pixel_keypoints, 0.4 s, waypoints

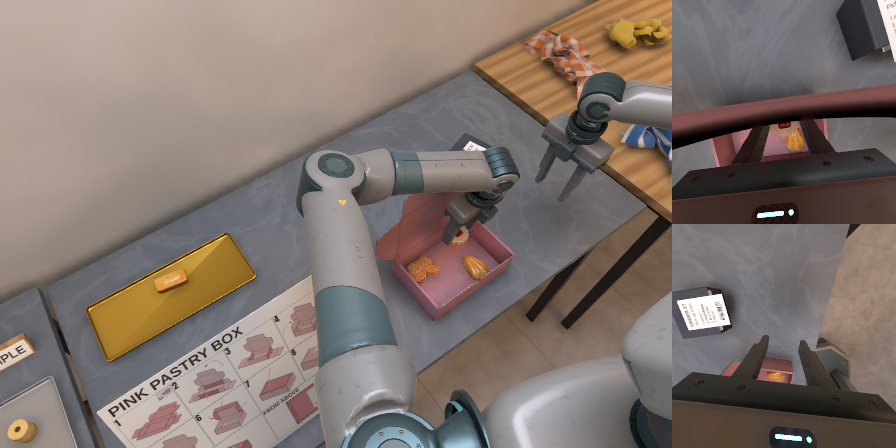R 491 -86 1098, 3 56 83, 58 67 -47, 56. L 285 19 1140, -6 46 88, 82 -48 31, 55. Base. Camera 1057, -2 -56 -83

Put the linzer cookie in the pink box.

R734388500701426500727458500 L630497552626520546605540549 B500499500
